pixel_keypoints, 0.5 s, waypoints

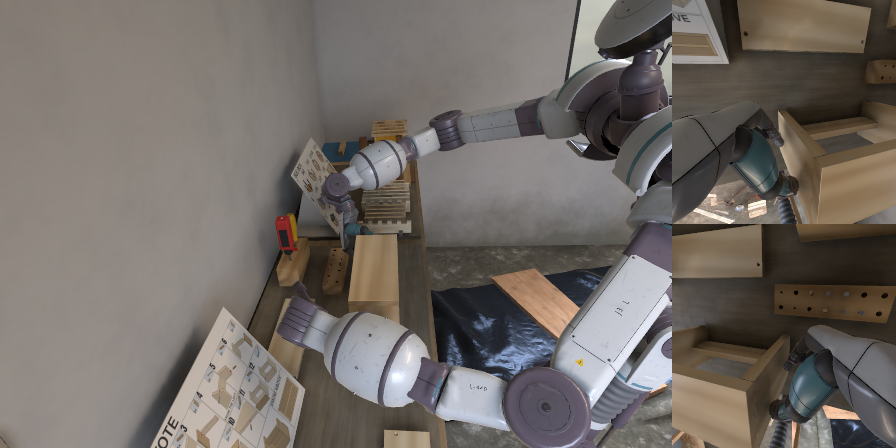R 120 93 1341, 74 49 -46, -23 83 51, 38, tips 21 18 153, 21 98 155, 9 54 93. L 86 264 1050, 86 -7 51, 24 -83 -51, 39, tips 21 -17 153, 22 -98 155, 9 -55 93. Base. Camera 1704, -9 -87 -49

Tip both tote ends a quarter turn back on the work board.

R509515495540536497535554494t500500500i500500500m500500499 L491673506538644504531673507t500500500i500499500m500500500 B500500500
